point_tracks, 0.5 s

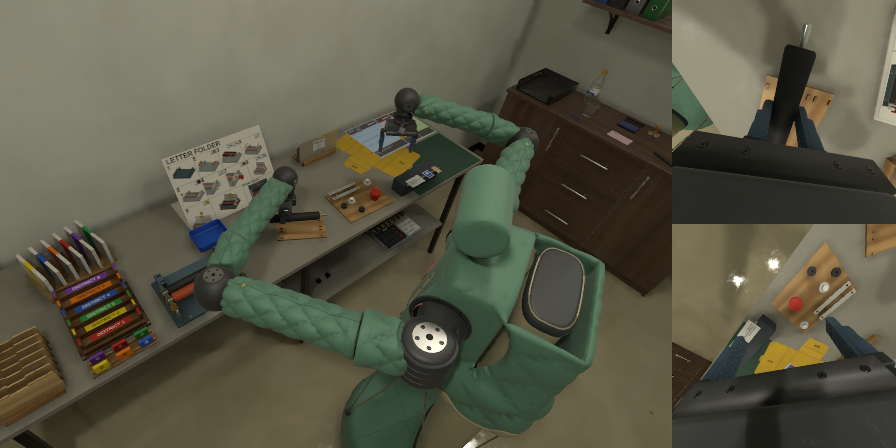R 233 -295 1612, -9 69 72, -99 -1 -11, 110. L -207 -27 1586, -15 63 76, -22 -78 59, 32. Base. Camera 2052, 9 -68 -72
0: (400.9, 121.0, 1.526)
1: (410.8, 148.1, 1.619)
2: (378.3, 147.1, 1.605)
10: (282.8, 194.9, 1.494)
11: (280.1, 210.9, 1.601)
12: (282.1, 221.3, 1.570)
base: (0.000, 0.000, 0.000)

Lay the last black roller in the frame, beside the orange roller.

0: (400.8, 121.0, 1.526)
1: (410.8, 148.1, 1.620)
2: (378.3, 147.1, 1.606)
10: (262.5, 215.4, 1.403)
11: (258.1, 229.4, 1.508)
12: (259.5, 234.5, 1.499)
